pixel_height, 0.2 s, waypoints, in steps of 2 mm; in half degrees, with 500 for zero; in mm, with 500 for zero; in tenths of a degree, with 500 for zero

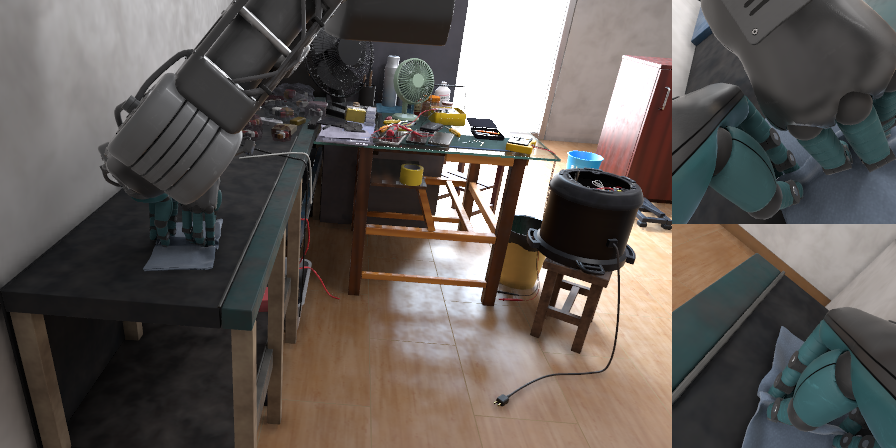R -220 456 885, 0 100 0, 1 0 -100, 0, tips 14 36 125, 20 51 126, 4 50 125, -13 48 122. L -300 458 889, -1 100 1, 1 1 -100, 0, tips 16 -32 123, 21 -46 124, 5 -46 124, -12 -47 121. Base. Camera 1097, 3 42 91, 100 -6 0

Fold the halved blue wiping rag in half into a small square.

R208233326501500500500t506541479i498476488m500490494r500500500 L166231326500500500500t504463484i497521489m501511495r500499500 B500500501
